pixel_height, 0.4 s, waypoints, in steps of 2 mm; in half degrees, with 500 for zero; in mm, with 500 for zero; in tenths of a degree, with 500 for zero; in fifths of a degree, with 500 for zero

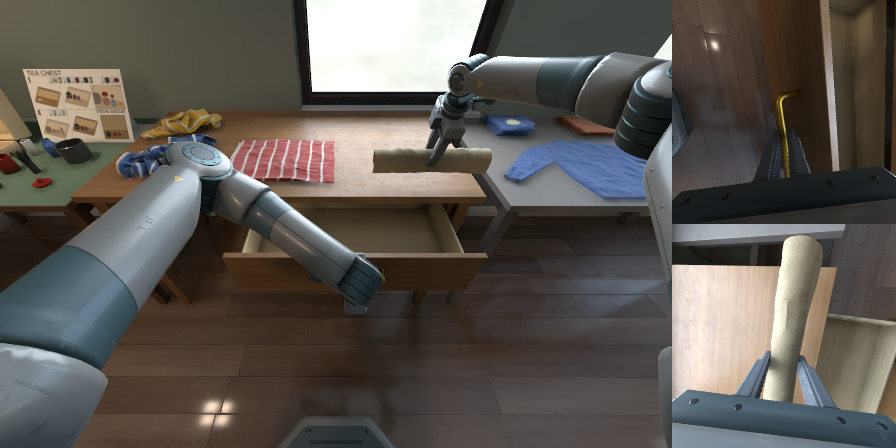R 296 413 703, 0 95 31, 0 31 -95, 47. L 42 619 377, 1 86 51, 0 -51 86, 12. Base. Head 0 45. Camera 1329, 0 71 70, 100 0 0

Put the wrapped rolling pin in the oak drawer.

R430155459500500500490 L350290354498501501488 E500499
